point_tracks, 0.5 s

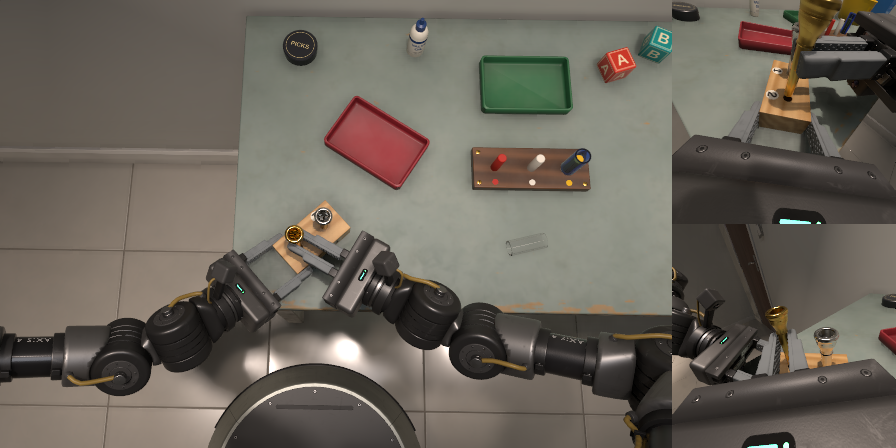R -52 27 825, -86 -47 21, 51 -84 20, 12. L -72 53 890, 68 -48 55, 66 73 -18, 60. Camera 1698, 0 -23 -97
0: (371.0, 282.0, 0.799)
1: (293.5, 250.6, 0.822)
2: (305.0, 232.0, 0.828)
10: (229.0, 299.4, 0.824)
11: (305.4, 275.6, 0.883)
12: (272.5, 238.1, 0.897)

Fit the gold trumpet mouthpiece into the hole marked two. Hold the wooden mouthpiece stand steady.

0: (370.0, 284.4, 0.821)
1: (296.7, 250.3, 0.845)
2: (303.7, 239.0, 0.849)
10: (228.9, 299.3, 0.824)
11: (303.2, 273.2, 0.884)
12: (274.5, 240.3, 0.896)
